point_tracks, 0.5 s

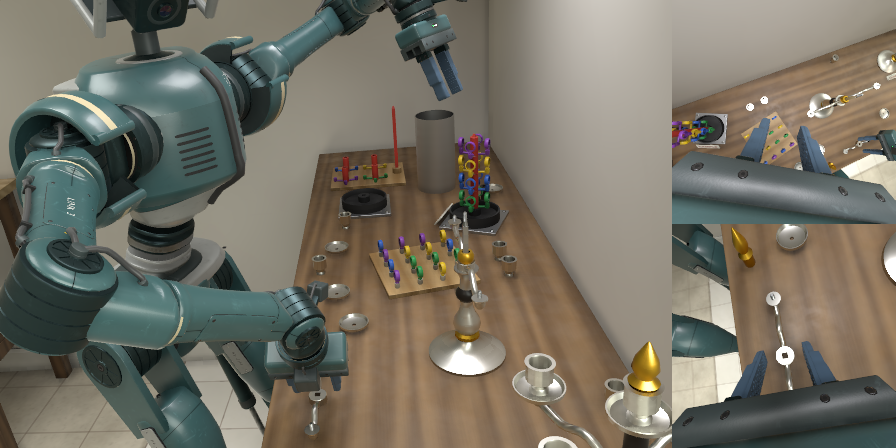R -29 239 944, 11 59 80, 99 -7 -8, 49. L 195 -233 1085, 43 89 13, -59 39 -71, 39. Base. Camera 1439, -10 -91 -41
0: (303.8, 347.4, 0.848)
1: (292.7, 383.0, 0.946)
2: (338.4, 380.6, 0.941)
10: (419.4, 23.4, 1.068)
11: (439.5, 92.4, 1.064)
12: (455.4, 84.4, 1.105)
base: (0.000, 0.000, 0.000)

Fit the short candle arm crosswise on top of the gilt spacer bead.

0: (305.0, 355.5, 0.853)
1: (294.0, 390.2, 0.952)
2: (339.4, 387.7, 0.946)
10: (419.2, 23.3, 1.068)
11: (439.4, 92.3, 1.064)
12: (455.3, 84.3, 1.106)
